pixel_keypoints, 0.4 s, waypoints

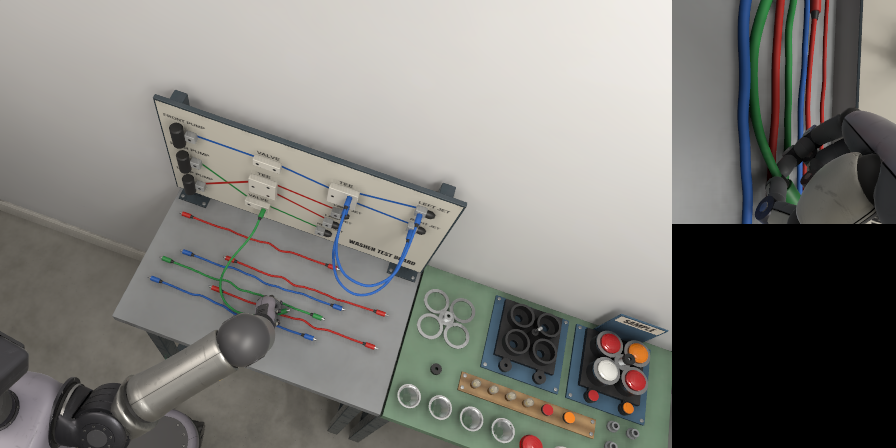R -148 227 1478, 41 27 87, -20 -90 38, 0, tips 15 31 90, 16 46 91, 5 37 54, -8 34 49. Base. Camera 1443, 11 -43 -89

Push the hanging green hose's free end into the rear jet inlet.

R426610494457626491451613495t502514492i503487492m500501499r500500500 B500500500
